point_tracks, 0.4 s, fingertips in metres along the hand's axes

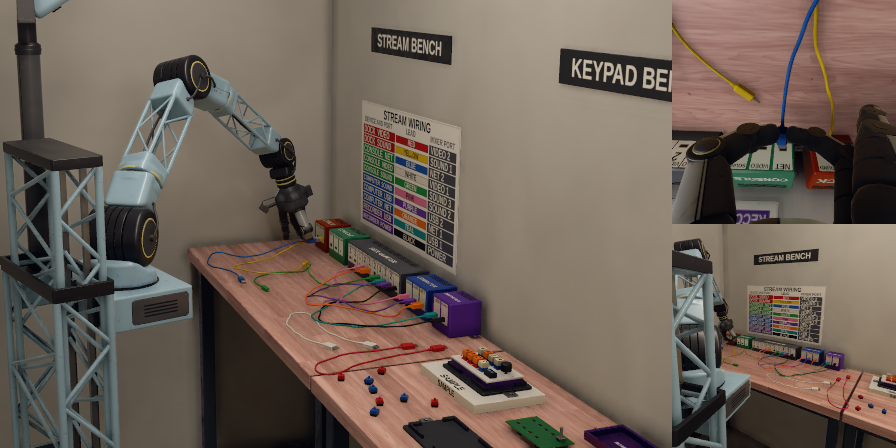R -92 45 3137, 29 90 31, -33 -22 92, 7, tips 0 -18 159, 30 106 172, 0 12 160, -30 96 176. Base. Camera 818, 1 -97 -23
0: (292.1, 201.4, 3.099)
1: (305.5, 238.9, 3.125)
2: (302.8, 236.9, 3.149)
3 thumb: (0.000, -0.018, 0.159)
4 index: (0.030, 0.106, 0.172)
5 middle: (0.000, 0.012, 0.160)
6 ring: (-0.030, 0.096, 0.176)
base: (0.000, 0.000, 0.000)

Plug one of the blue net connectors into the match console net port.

0: (298.7, 206.2, 3.109)
1: (311.7, 243.1, 3.141)
2: (309.3, 241.5, 3.159)
3 thumb: (0.000, -0.002, 0.149)
4 index: (0.030, 0.107, 0.170)
5 middle: (0.000, -0.010, 0.145)
6 ring: (-0.030, 0.094, 0.177)
